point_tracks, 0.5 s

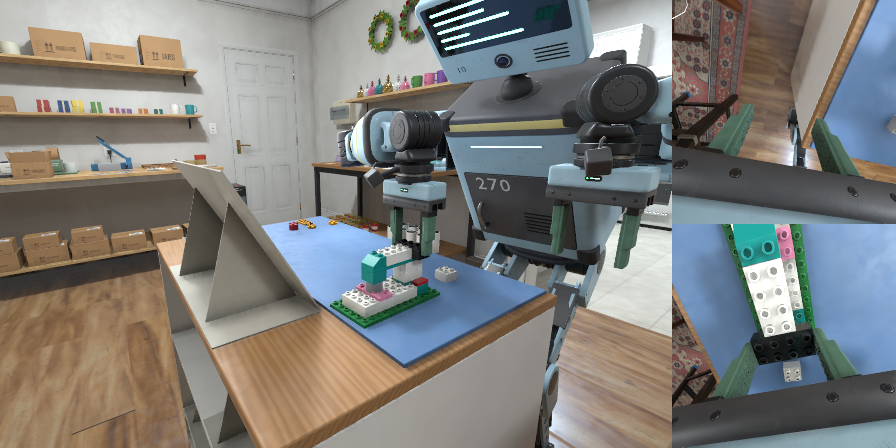R 144 39 645, 2 97 25, -60 -18 78, 62. L 360 39 483, 3 97 25, -59 -18 79, 66. Base. Camera 304, -2 -97 -24
0: (412.5, 180.3, 0.616)
1: (427.8, 248.4, 0.613)
2: (394.4, 238.4, 0.677)
10: (600.8, 165.7, 0.453)
11: (553.7, 243.5, 0.517)
12: (625.1, 258.6, 0.449)
base: (0.000, 0.000, 0.000)

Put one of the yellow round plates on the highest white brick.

0: (412.5, 176.4, 0.614)
1: (431.4, 245.6, 0.605)
2: (391.7, 234.3, 0.681)
10: (600.8, 165.6, 0.454)
11: (553.7, 243.5, 0.517)
12: (625.1, 258.4, 0.449)
